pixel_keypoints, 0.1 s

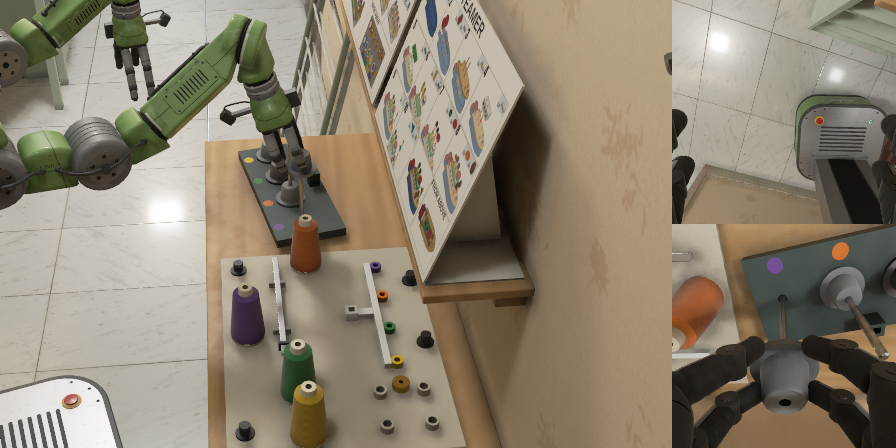R -82 -122 1738, 29 73 62, -13 -61 78, 24, tips 18 -20 147, 18 20 147, -18 22 147, -18 -22 147. L -437 -319 2060, -2 79 61, 38 57 -73, 126, tips 18 74 147, 18 -74 147, -18 -74 147, -18 74 147. Base. Camera 1144, 1 -79 -61

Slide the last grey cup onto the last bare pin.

R433321500456412498454389501t500500500i500500500m500477491r500524491 L293205500 B500500500
